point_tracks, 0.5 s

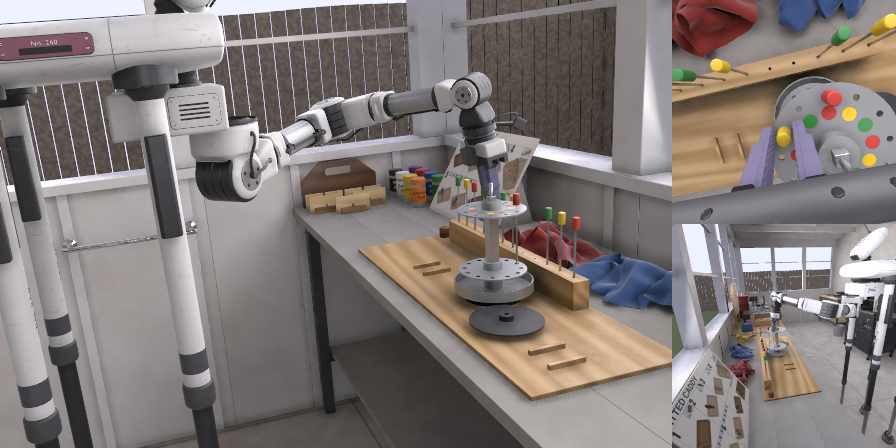R 333 -65 1344, 26 92 30, 28 22 -93, 20. Base. Camera 1376, -8 -96 -26
0: (480.0, 138.8, 1.309)
1: (486.2, 191.0, 1.363)
2: (495.7, 194.3, 1.326)
base: (0.000, 0.000, 0.000)

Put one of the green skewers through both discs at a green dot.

0: (496.6, 121.0, 1.283)
1: (500.6, 174.6, 1.343)
2: (514.0, 178.4, 1.294)
